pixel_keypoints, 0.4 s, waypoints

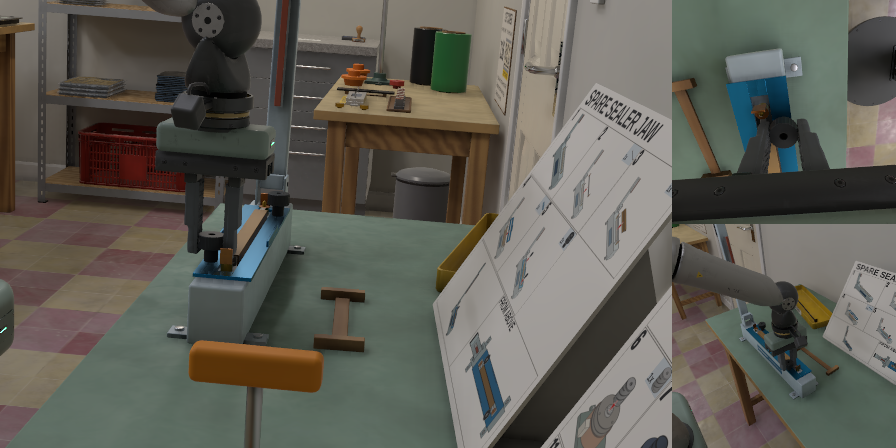R -126 18 1068, -7 97 24, -99 -10 10, 25. Base. Camera 360, 7 -97 -23

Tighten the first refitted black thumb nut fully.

R381351501405529499348521501 B500500500
